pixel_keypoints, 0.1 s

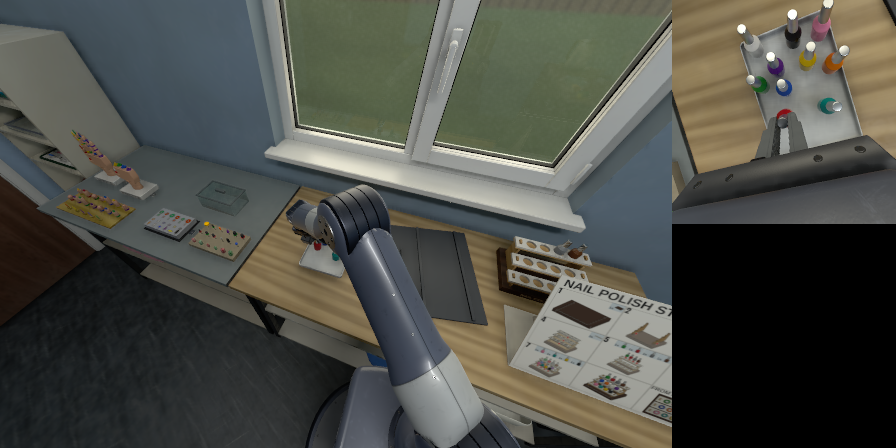R -73 57 906, 12 37 92, 94 26 -23, 14. Base. Camera 810, 0 -66 -75

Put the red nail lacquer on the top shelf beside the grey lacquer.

R479491457482509461489512463
